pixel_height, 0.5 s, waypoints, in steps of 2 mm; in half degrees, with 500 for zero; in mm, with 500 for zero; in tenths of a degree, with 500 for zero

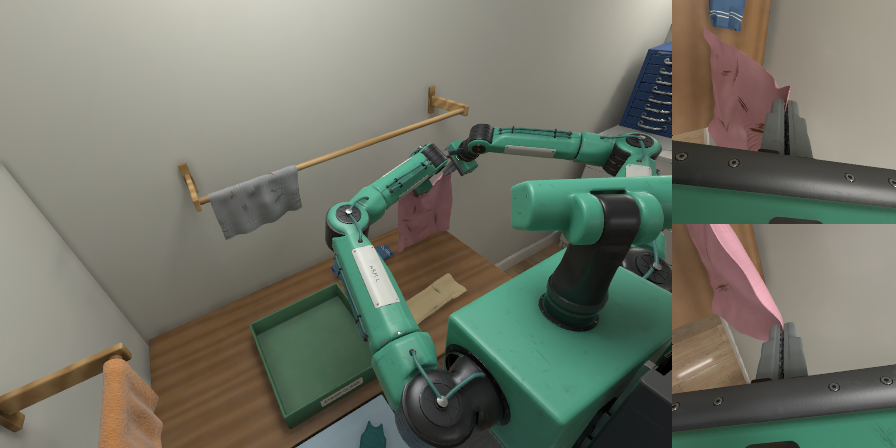R 328 627 1090, -29 79 54, -37 -61 70, 2. L 160 631 998, -28 80 54, -37 -61 70, 2. Base. Camera 1730, -8 60 80, 99 13 0

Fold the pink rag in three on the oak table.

R449177540496500498501 L407197538496500498501 B500500500
